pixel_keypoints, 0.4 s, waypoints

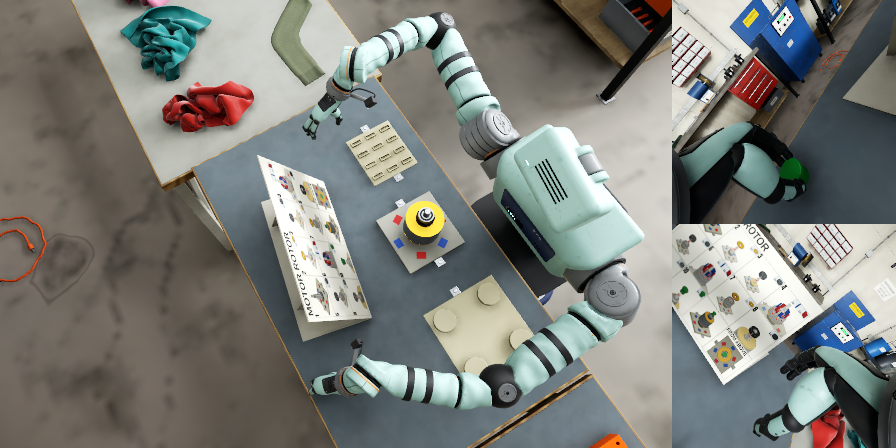R -28 -249 1239, 4 34 94, -87 48 -13, 63, tips 13 1 105, 18 77 106, 3 77 106. L -23 399 1188, 4 34 94, 97 -25 5, 27, tips 13 -17 104, 18 -56 105, 3 -57 105. Base. Camera 1279, -4 -34 -94

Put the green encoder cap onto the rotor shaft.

R485316500501347500476366501t500500500i500500500m500499500 L497715470505718472492721473t501485496i499508498m500505498 B500500500
